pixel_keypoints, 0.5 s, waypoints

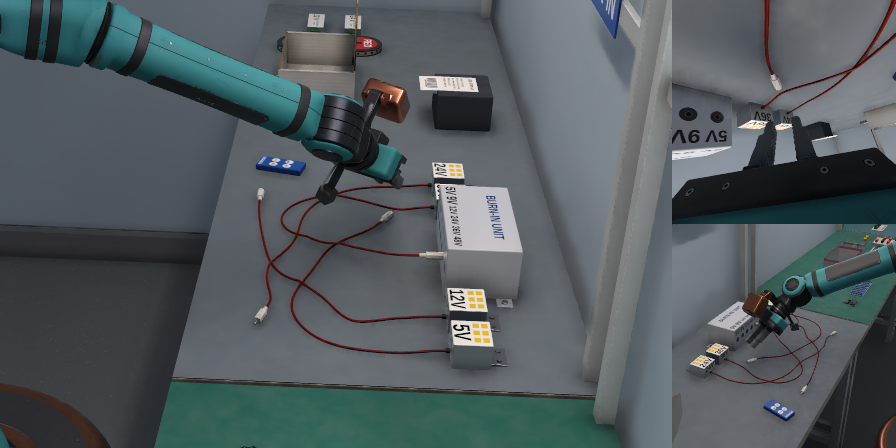R 86 -75 1839, 40 30 87, -83 -29 48, 23. Camera 1684, 3 -88 -48

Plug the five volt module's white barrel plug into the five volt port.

R521449513558489514536479513
